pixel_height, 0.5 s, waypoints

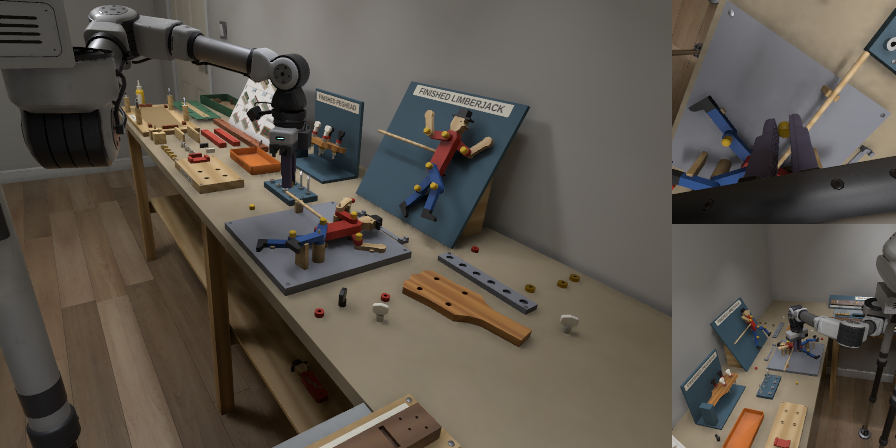R -86 322 892, 0 100 1, 21 -1 98, 13. Base. Camera 440, 2 43 90, 100 -5 0

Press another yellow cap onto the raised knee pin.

R311205116499500500487 B500500500
